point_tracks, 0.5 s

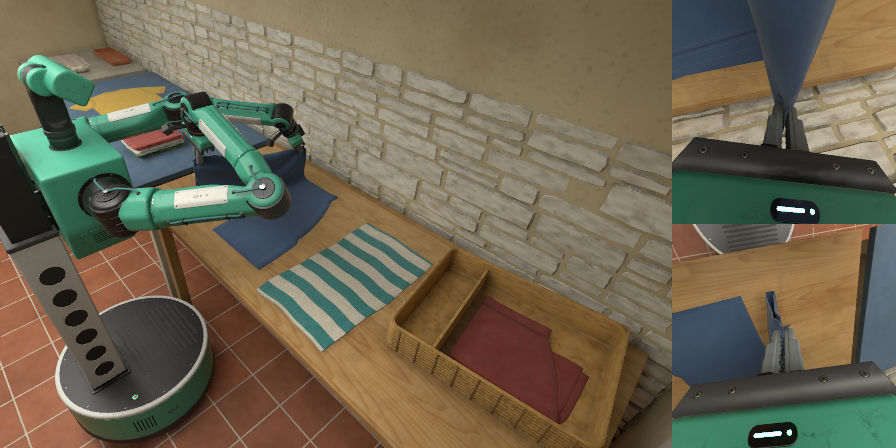R -448 -212 1295, -25 60 76, -65 -68 33, 4. L -147 -302 1597, 21 39 90, -49 -75 44, 5. Base. Camera 915, 4 -78 -62
0: (197.1, 129.3, 1.204)
1: (199.6, 160.3, 1.291)
2: (195.7, 155.7, 1.299)
10: (289.2, 130.2, 1.490)
11: (297.1, 145.9, 1.603)
12: (299.9, 150.2, 1.592)
base: (0.000, 0.000, 0.000)

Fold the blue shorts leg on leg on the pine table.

0: (196.7, 129.2, 1.204)
1: (198.8, 159.8, 1.292)
2: (195.5, 156.0, 1.298)
10: (288.9, 130.2, 1.490)
11: (296.8, 146.0, 1.603)
12: (299.6, 150.1, 1.593)
